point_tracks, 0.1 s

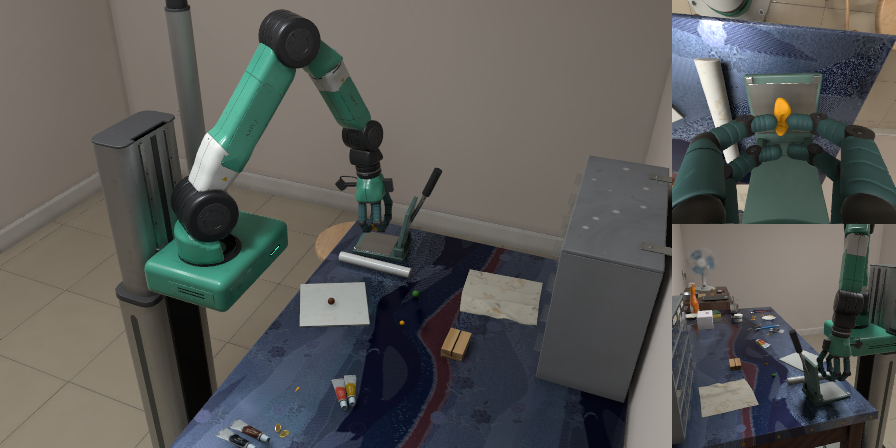R 106 10 1628, 18 87 47, 32 -50 80, 9, tips 18 -14 131, 18 11 131, -18 10 130, -18 -10 130. Camera 915, -1 -85 -52
0: (370.3, 184.1, 1.572)
1: (376.1, 230.1, 1.617)
2: (379.2, 224.3, 1.640)
3: (0.018, -0.014, 0.131)
4: (0.018, 0.011, 0.131)
5: (-0.018, 0.010, 0.130)
6: (-0.018, -0.010, 0.130)

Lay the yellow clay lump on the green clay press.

0: (373.7, 190.5, 1.578)
1: (379.6, 235.9, 1.623)
2: (382.4, 230.4, 1.645)
3: (0.018, -0.014, 0.129)
4: (0.018, 0.011, 0.130)
6: (-0.018, -0.011, 0.130)
